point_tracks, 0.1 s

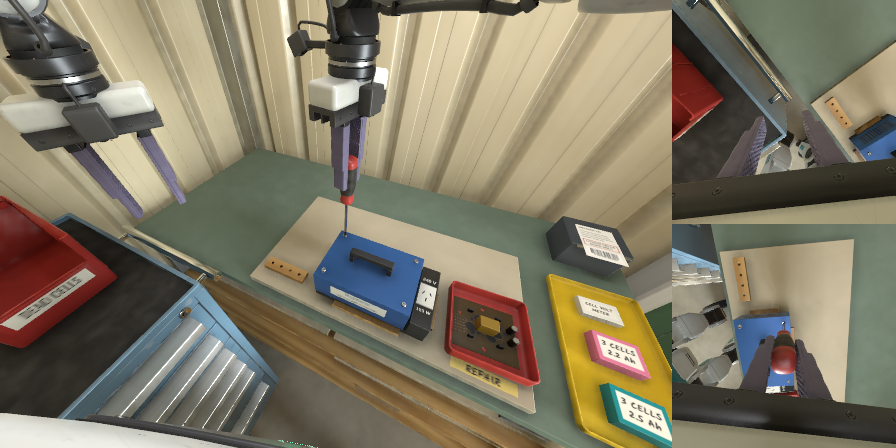R 21 -87 422, 0 71 71, 63 -55 55, 29. L -301 -38 378, 0 70 71, 82 -40 40, 53. Base. Head 8 45. Camera 497, 0 -71 -71
0: (349.0, 108.9, 0.337)
1: (338.1, 182.8, 0.408)
2: (353.6, 171.5, 0.435)
10: (104.9, 129.4, 0.293)
11: (180.7, 193.0, 0.393)
12: (131.0, 208.8, 0.363)
base: (0.000, 0.000, 0.000)
head: (0.138, 0.787)

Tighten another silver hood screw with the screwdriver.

0: (348.5, 104.9, 0.332)
1: (343.5, 177.3, 0.411)
2: (347.8, 171.9, 0.423)
10: (105.0, 129.3, 0.293)
11: (180.8, 192.9, 0.393)
12: (131.1, 208.7, 0.363)
